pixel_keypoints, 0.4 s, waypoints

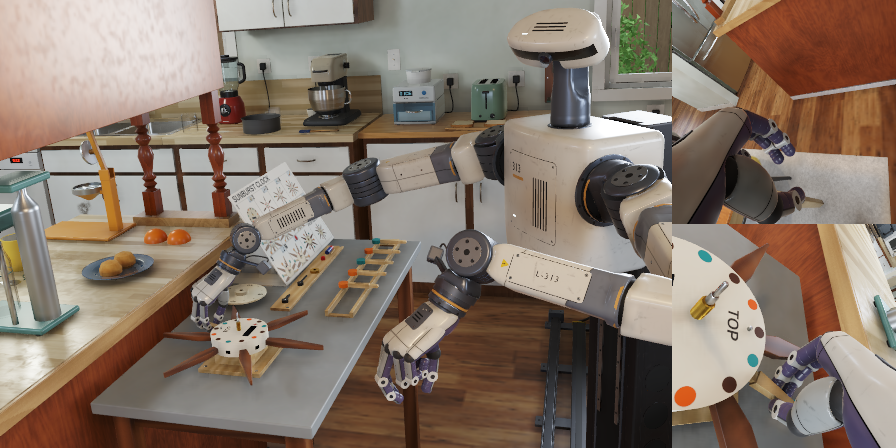R -297 240 1767, -7 89 44, -74 25 -62, 6, tips 15 37 124, 23 57 126, 6 58 125, -10 43 56, -22 42 50. L 112 245 1105, 8 95 30, 95 -16 26, 33, tips 15 -23 124, 24 -71 126, 7 -71 126, -10 -40 66, -22 -39 59. Base. Camera 1593, -8 -95 -30

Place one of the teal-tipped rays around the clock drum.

R379585495381648494375651496t504517493i498489496m499494497r500500500l501499500 L570634500591737500556750499t500500500i500499500r500500500l500500500 B500500500
